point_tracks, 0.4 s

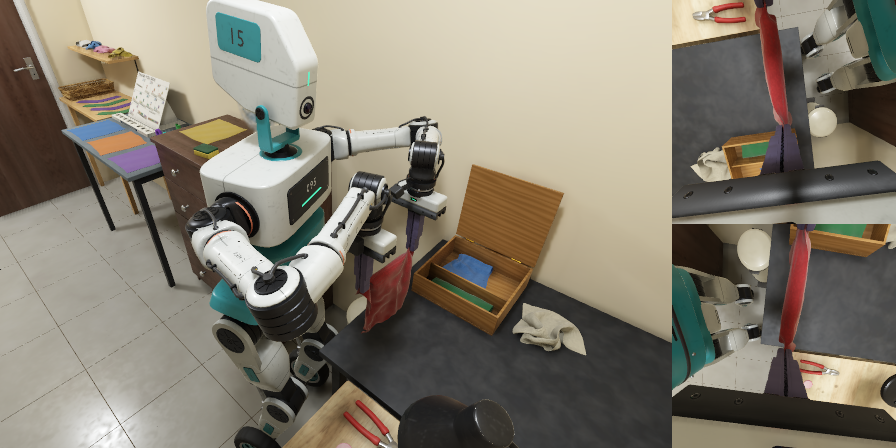R 62 143 885, 0 82 57, 74 39 -55, 2. L 203 55 1008, 1 82 57, -73 -38 56, 2. Base. Camera 883, 0 -82 -58
0: (363.9, 243.8, 0.816)
1: (357.8, 282.1, 0.891)
2: (365.2, 286.6, 0.879)
10: (416.5, 205.6, 0.940)
11: (407.8, 242.1, 1.014)
12: (414.8, 245.5, 1.002)
base: (0.000, 0.000, 0.000)

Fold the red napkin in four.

0: (350.3, 238.5, 0.838)
1: (345.6, 276.4, 0.912)
2: (352.0, 280.3, 0.901)
10: (405.8, 200.2, 0.967)
11: (398.0, 236.1, 1.042)
12: (404.1, 239.1, 1.031)
